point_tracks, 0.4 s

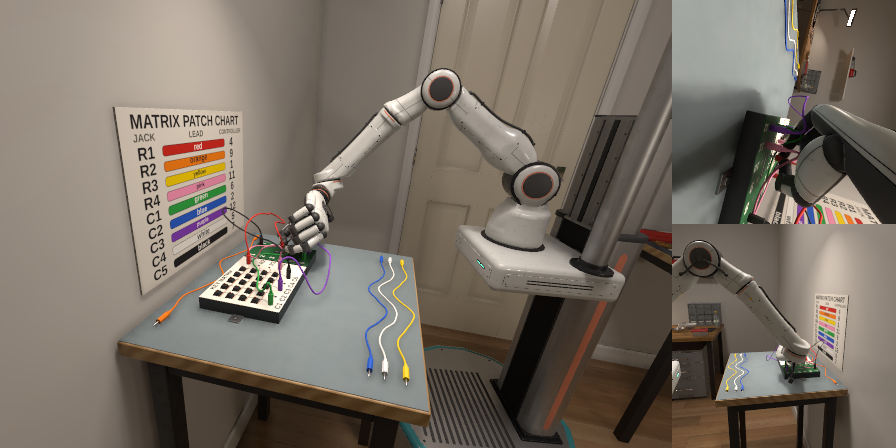R -147 64 825, -78 56 -29, 52 32 -79, 0, tips 21 54 155, 26 77 159, 9 64 88, -15 61 79, -32 60 72. Base. Camera 413, 9 -94 -34
0: (316.1, 222.1, 0.859)
1: (279.2, 245.5, 0.833)
2: (282.0, 248.3, 0.817)
3: (0.021, 0.054, 0.155)
4: (0.026, 0.077, 0.159)
5: (0.009, 0.064, 0.088)
6: (-0.015, 0.061, 0.079)
7: (-0.032, 0.060, 0.072)
base: (0.000, 0.000, 0.000)

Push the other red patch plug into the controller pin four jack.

0: (316.7, 221.7, 0.859)
1: (279.9, 245.2, 0.833)
2: (282.9, 248.1, 0.817)
3: (0.028, 0.078, 0.141)
4: (0.032, 0.051, 0.140)
6: (-0.015, 0.062, 0.078)
7: (-0.031, 0.060, 0.071)
